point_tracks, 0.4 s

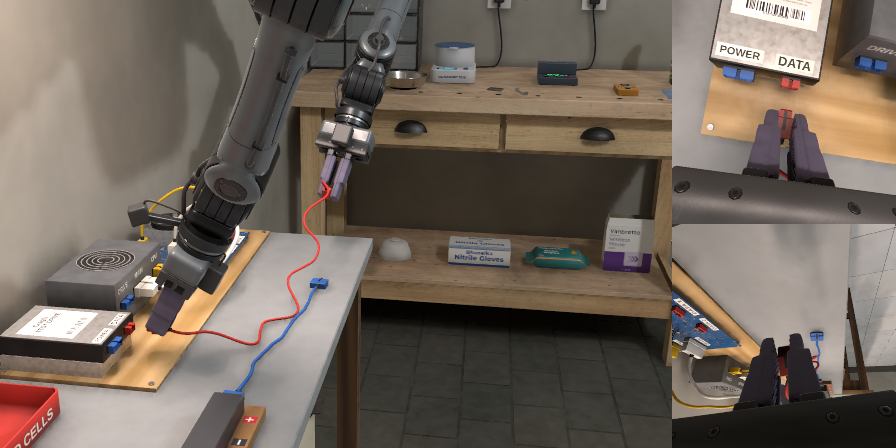R -12 -58 1571, -30 93 -22, 94 25 -24, 14. L -235 130 1188, -46 81 36, 16 -33 93, 14. Base. Camera 562, 0 -95 -33
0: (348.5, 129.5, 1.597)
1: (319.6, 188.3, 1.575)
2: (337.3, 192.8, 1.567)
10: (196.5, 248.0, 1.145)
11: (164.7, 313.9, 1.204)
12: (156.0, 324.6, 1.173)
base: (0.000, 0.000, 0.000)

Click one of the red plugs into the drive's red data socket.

0: (348.4, 129.6, 1.597)
1: (323.2, 189.3, 1.574)
2: (333.7, 192.0, 1.569)
10: (189.7, 249.1, 1.147)
11: (156.8, 317.0, 1.200)
12: (151.5, 323.3, 1.181)
